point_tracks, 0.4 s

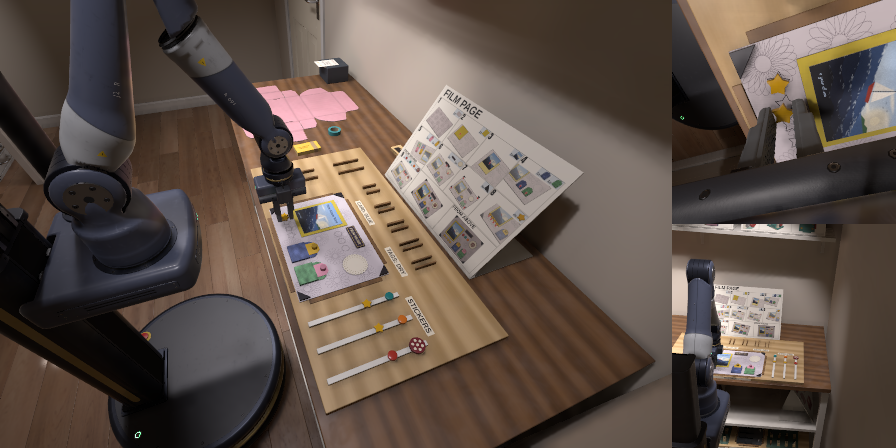R -130 -23 784, -1 69 72, 94 -25 25, 19. Base. Camera 594, 1 -70 -72
0: (278.1, 176.3, 0.698)
1: (276.4, 215.9, 0.780)
2: (291.3, 212.3, 0.789)
base: (0.000, 0.000, 0.000)

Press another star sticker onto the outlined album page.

0: (278.6, 176.7, 0.697)
1: (277.6, 216.1, 0.779)
2: (291.0, 212.8, 0.788)
